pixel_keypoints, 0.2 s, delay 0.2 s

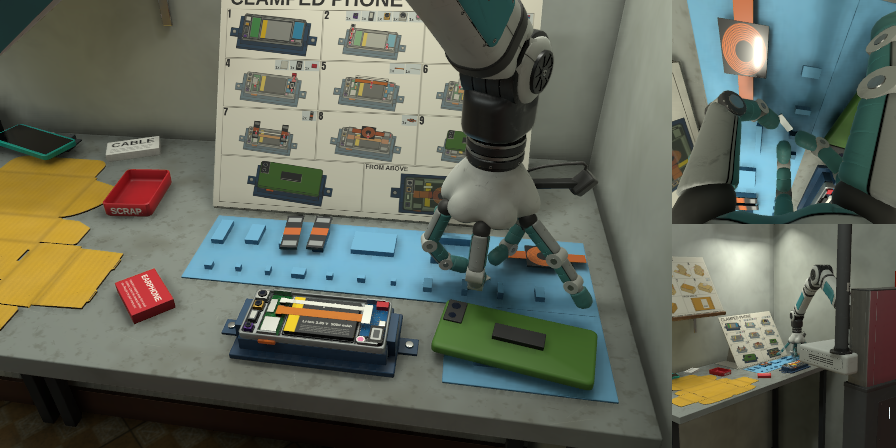R 172 54 731, 4 82 56, -83 35 -44, 28, tips 0 -22 132, 112 -36 129, 13 18 132, -13 17 132, -110 -36 132. Base. Camera 485, -4 -82 -57

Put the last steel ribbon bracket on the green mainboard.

R652456515658571515626596513t500500500i500500500m500500500r500500500l497499496 B500500500
